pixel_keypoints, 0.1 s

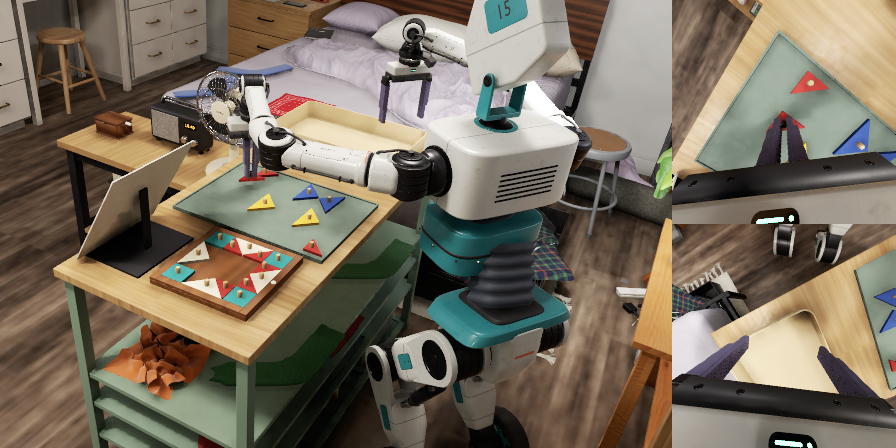R 201 -330 1951, -8 85 52, -89 18 -43, 128. L -244 -148 1830, -9 85 53, 95 -9 31, 10. Base. Camera 1687, 8 -85 -52

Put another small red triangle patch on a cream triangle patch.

R570281500 L415364477419423477411423478 B500500500
